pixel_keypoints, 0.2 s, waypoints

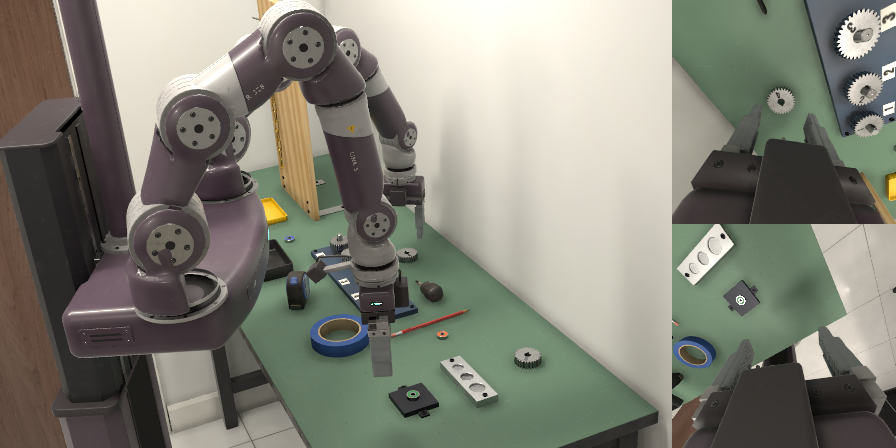R 70 189 1358, 9 90 43, -3 43 -90, 94. L 148 15 1966, 8 91 42, -97 -3 25, 62. Base. Camera 933, -10 -90 -43

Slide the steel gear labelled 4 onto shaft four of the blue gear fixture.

R539581500 L564443504549517505585519503 B500500500
